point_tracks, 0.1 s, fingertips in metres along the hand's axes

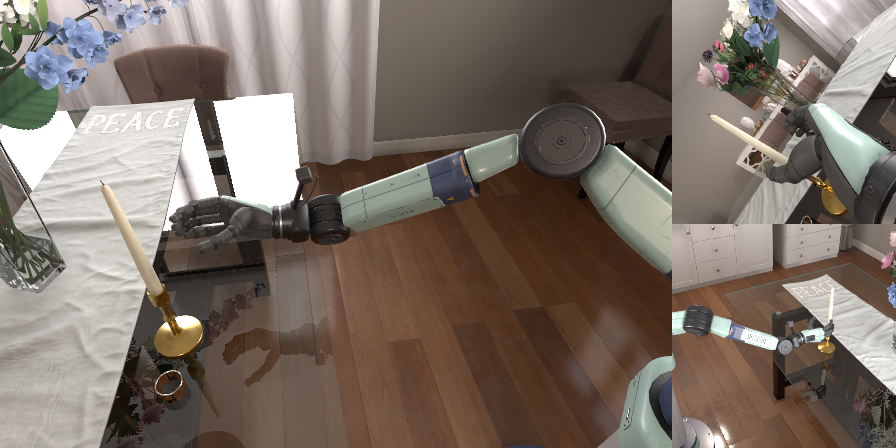R -237 14 655, -70 43 -57, -71 -50 49, 67, tips 15 6 125, 21 88 125, 4 87 125, -12 88 122, -28 90 109. Camera 667, -2 -74 -67
0: (250.3, 202.1, 0.724)
1: (205.1, 245.7, 0.634)
2: (176.5, 218.6, 0.676)
3 thumb: (0.015, 0.006, 0.125)
4 index: (0.021, 0.088, 0.125)
5 middle: (0.004, 0.087, 0.125)
6 ring: (-0.012, 0.088, 0.122)
7 little: (-0.028, 0.090, 0.109)

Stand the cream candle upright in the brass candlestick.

0: (267.6, 192.3, 0.729)
1: (225.5, 234.3, 0.639)
2: (195.7, 208.2, 0.681)
5 middle: (0.004, 0.088, 0.125)
6 ring: (-0.012, 0.088, 0.121)
